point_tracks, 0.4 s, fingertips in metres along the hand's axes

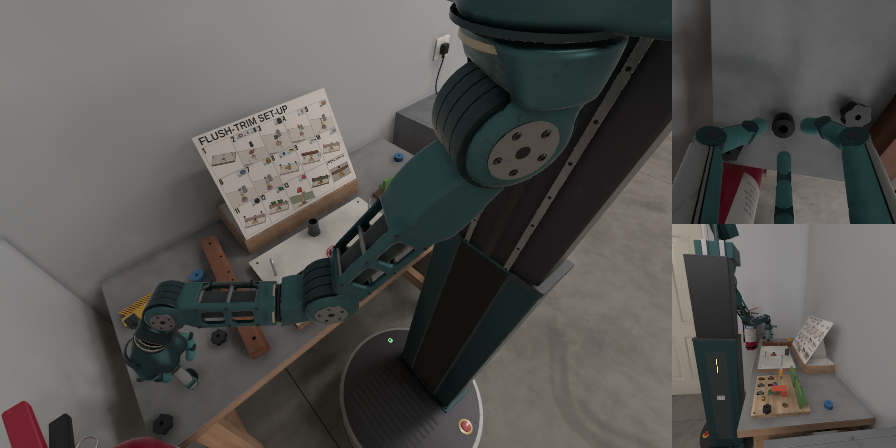R -330 315 658, 4 69 72, 93 -29 23, 46, tips 0 -32 153, 27 15 152, -27 16 152. Base. Camera 709, -5 -69 -72
0: (155.1, 347.7, 0.571)
1: (165.0, 376.0, 0.650)
2: (197.0, 363.7, 0.665)
3 thumb: (0.000, -0.032, 0.153)
4 index: (0.027, 0.015, 0.152)
5 middle: (-0.027, 0.016, 0.152)
base: (0.000, 0.000, 0.000)

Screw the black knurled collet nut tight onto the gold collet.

0: (162.0, 353.4, 0.592)
1: (170.9, 380.2, 0.671)
2: (201.6, 368.2, 0.686)
4 index: (0.027, 0.016, 0.152)
